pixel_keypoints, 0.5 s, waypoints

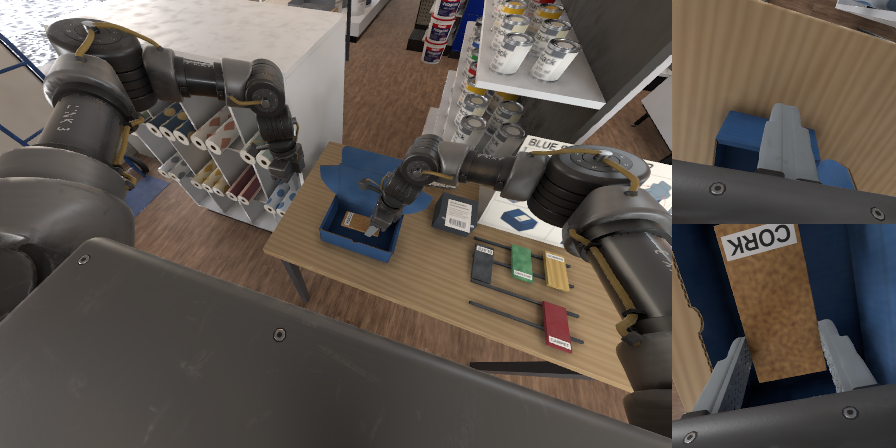R 112 2 699, -22 45 87, 36 -79 50, 55. L -128 -116 686, 5 55 84, 33 -80 50, 0. Base. Camera 684, 0 -53 -85

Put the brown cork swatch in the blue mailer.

R547492599528533582536500588 L448395501460437504455447497 B500500500
